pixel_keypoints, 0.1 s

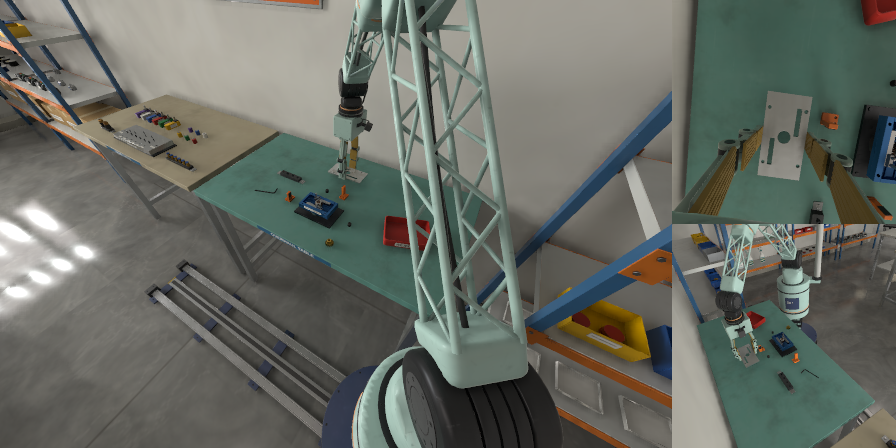R 52 -241 1048, -1 69 73, -52 62 -59, 79. Base. Head -21 48. Camera 686, 0 -67 -74

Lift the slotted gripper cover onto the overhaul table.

R514386535517416529508430539 B500500500
